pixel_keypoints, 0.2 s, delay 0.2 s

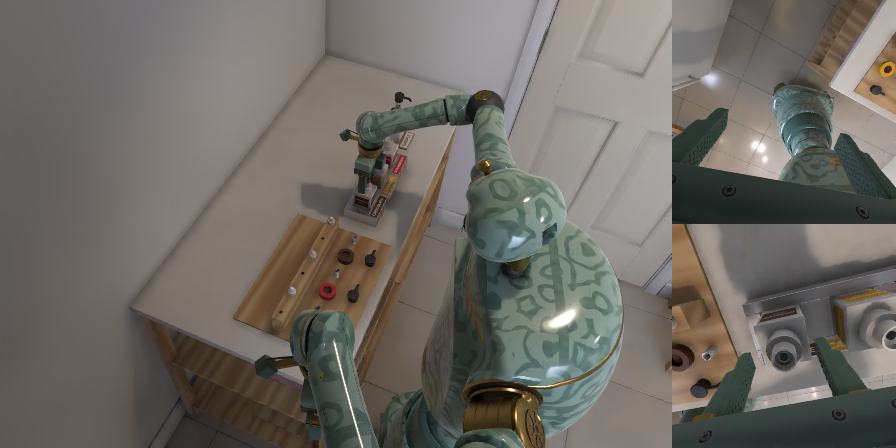R 90 -125 1604, -3 64 77, 39 -70 59, 62. L -23 288 905, -3 63 78, 15 -76 63, 110. Base. Camera 1292, 3 -63 -77

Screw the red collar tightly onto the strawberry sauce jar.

R530385467524447468529417470 L486711500 B500500500
